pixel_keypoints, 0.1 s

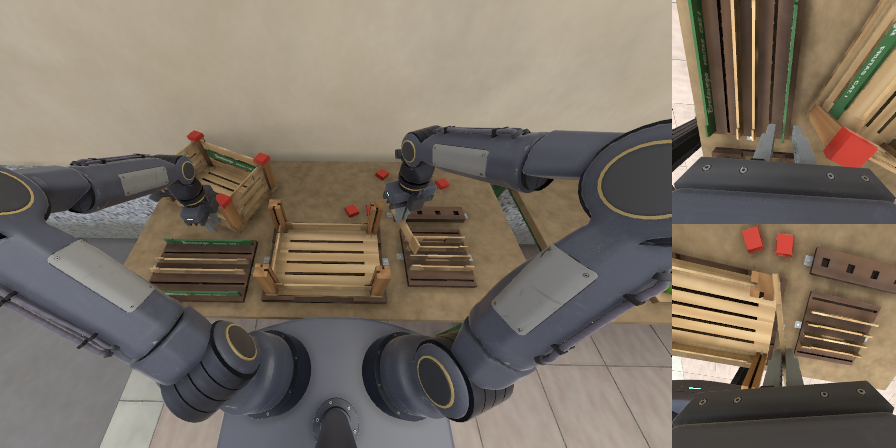R 176 -19 643, 1 59 81, 96 -22 15, 5. L -375 1 728, 0 56 83, 1 -83 56, 24. Base. Camera 746, 0 -56 -83

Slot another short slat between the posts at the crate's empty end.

R562447487550494491556493486 L355462521376490518372507519
